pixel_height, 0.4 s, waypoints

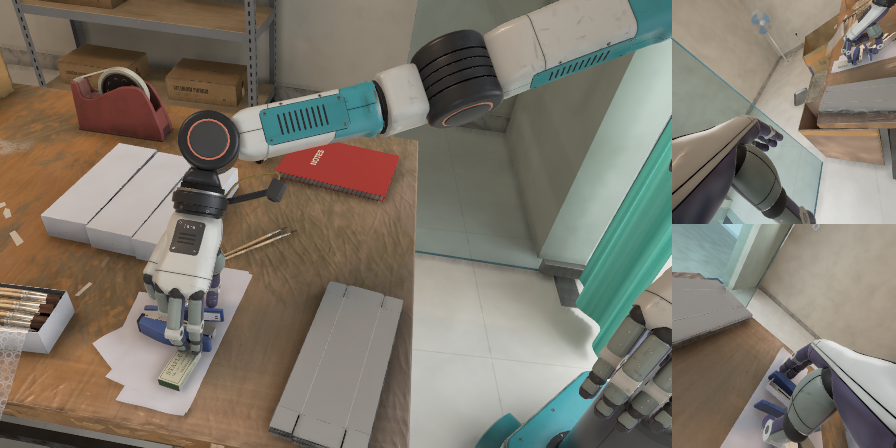R -131 499 396, -1 100 -8, -15 -8 -99, 62, tips 15 9 122, 23 86 123, 7 86 123, -9 31 77, -18 32 67. L 294 357 259, 0 100 0, 80 0 60, 93, tips 15 10 122, 21 -103 119, 4 -105 123, -13 -106 119, -28 -101 98. Camera 525, 5 64 77, 100 -8 0

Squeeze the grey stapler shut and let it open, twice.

R199310043500500500499t500500500i500500500m500500500r500500501l500501504 L628362168
